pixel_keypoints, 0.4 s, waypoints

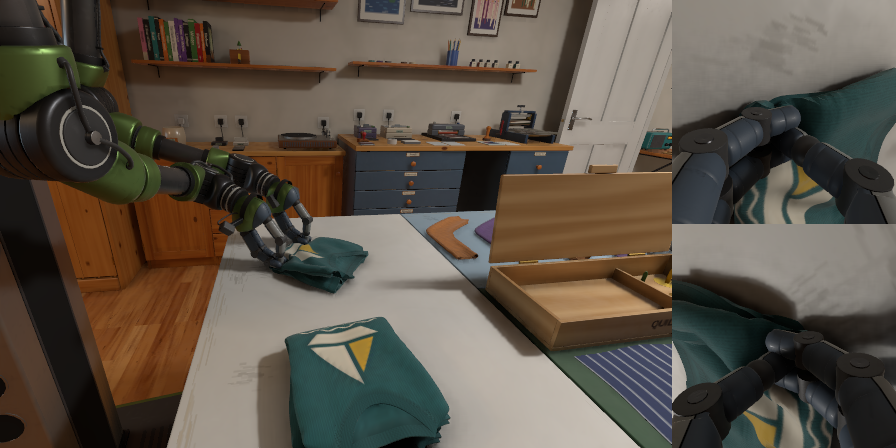R -125 78 715, 49 86 15, -80 38 47, 0, tips 0 0 144, 12 -2 145, -12 -2 144. L -78 36 822, 49 87 11, 78 -37 -51, 0, tips 0 -1 144, 12 1 145, -12 3 145. Base. Camera 362, 3 -93 -37

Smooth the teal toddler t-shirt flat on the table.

R415477493447546492438553496t500522485i500482489m500485491 L445453496471516497465519497t500478486i500516490m500518489 B500500500
